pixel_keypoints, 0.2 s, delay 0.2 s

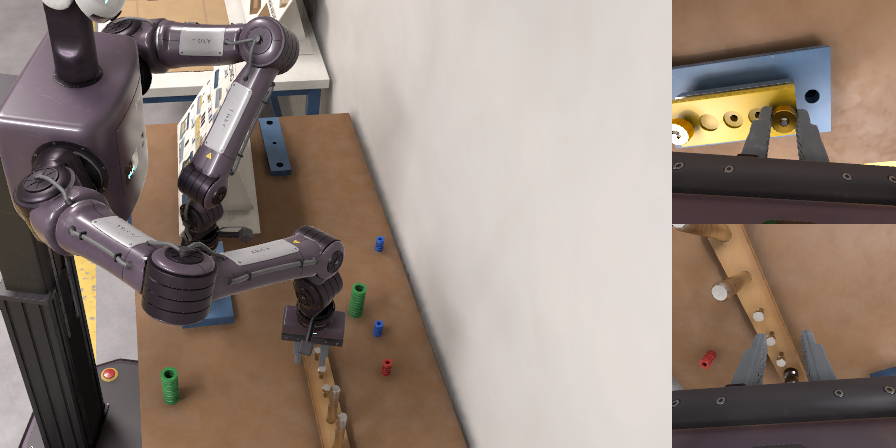R -48 251 1522, -9 71 70, -99 -12 0, 34. L -280 123 1726, -9 71 70, -2 70 -71, 23. Base. Camera 1401, 8 -71 -70

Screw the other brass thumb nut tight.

R478638500 L367526500376596501362573499 B500500500
